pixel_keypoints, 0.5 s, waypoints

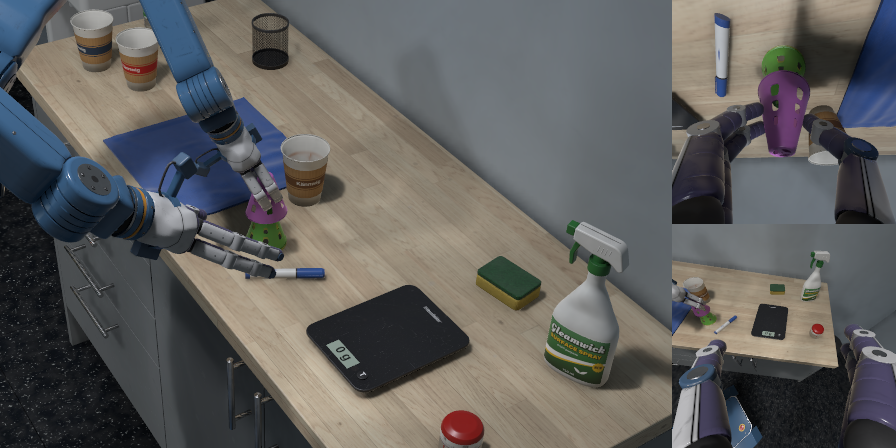R -129 17 1374, 64 18 74, 65 38 -66, 126, tips 0 -75 146, 12 74 147, -12 74 147. L -123 -59 1922, 35 62 70, -40 -58 71, 39, tips 0 28 146, 12 -30 146, -12 -26 146. Camera 1257, 3 -79 -62

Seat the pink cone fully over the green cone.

R321493500361486500431555500 L399419518423475514432497520t500492498i500507499m500506499
